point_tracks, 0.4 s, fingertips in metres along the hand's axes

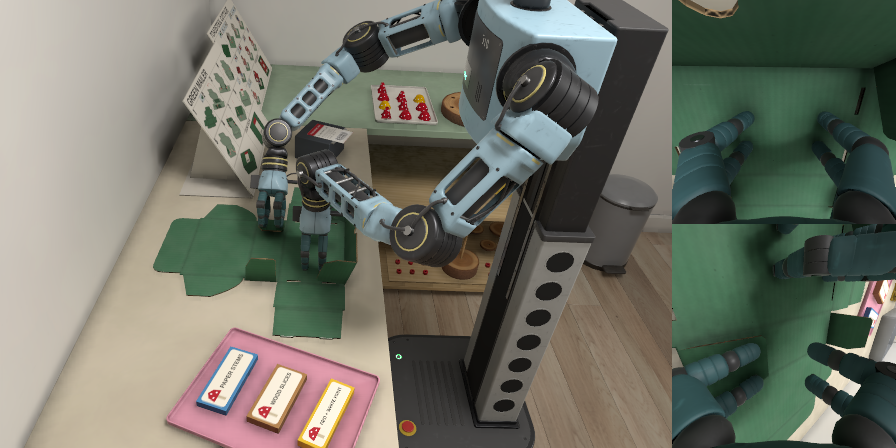R -152 11 1250, -6 100 -6, 2 -6 -100, 41, tips 19 -29 113, 19 29 113, -19 29 113, -19 -29 113. L -49 66 1212, -5 80 60, -2 60 -80, 65, tips 19 43 131, 19 -39 131, -19 -44 131, -19 40 131. Base. Camera 1558, 5 -80 -60
0: (273.0, 176.5, 1.257)
1: (270.8, 228.4, 1.280)
2: (268.1, 227.1, 1.219)
3 thumb: (0.019, -0.029, 0.113)
4 index: (0.019, 0.029, 0.113)
5 middle: (-0.019, 0.029, 0.113)
6 ring: (-0.019, -0.029, 0.113)
10: (314.9, 208.7, 1.141)
11: (312.5, 264.7, 1.178)
12: (314.3, 240.4, 1.247)
13 thumb: (0.019, 0.043, 0.131)
14 index: (0.019, -0.039, 0.131)
15 middle: (-0.019, -0.044, 0.131)
16 ring: (-0.019, 0.040, 0.131)
base: (0.000, 0.000, 0.000)

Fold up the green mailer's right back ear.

0: (274.0, 176.3, 1.257)
1: (259.3, 226.0, 1.278)
2: (260.4, 225.4, 1.218)
4 index: (0.019, 0.029, 0.114)
5 middle: (-0.019, 0.029, 0.114)
6 ring: (-0.019, -0.029, 0.114)
10: (315.0, 213.4, 1.145)
11: (312.5, 270.0, 1.180)
12: (314.5, 243.5, 1.254)
13 thumb: (0.019, 0.044, 0.131)
14 index: (0.019, -0.044, 0.131)
16 ring: (-0.019, 0.043, 0.131)
